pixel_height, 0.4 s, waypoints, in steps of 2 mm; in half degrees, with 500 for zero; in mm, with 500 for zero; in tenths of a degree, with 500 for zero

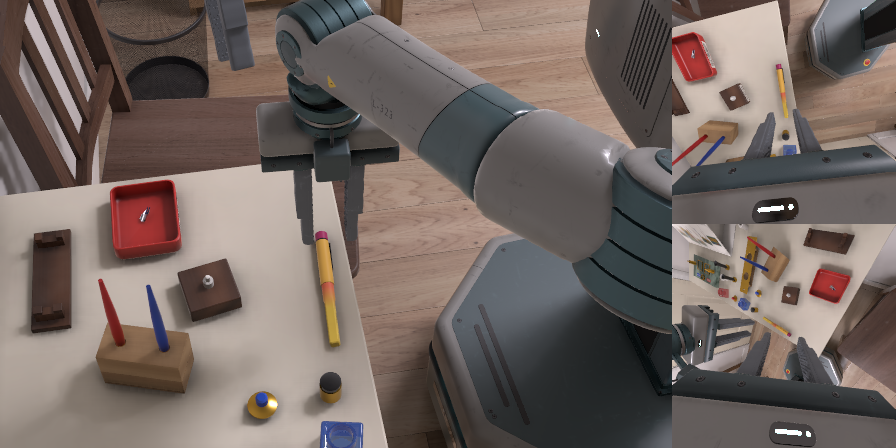R -108 725 798, 17 86 -49, -33 51 79, 50. L -6 818 634, 0 100 -1, 99 0 11, 34. Base. Camera 1787, 0 79 62, 100 0 0

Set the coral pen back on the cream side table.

done
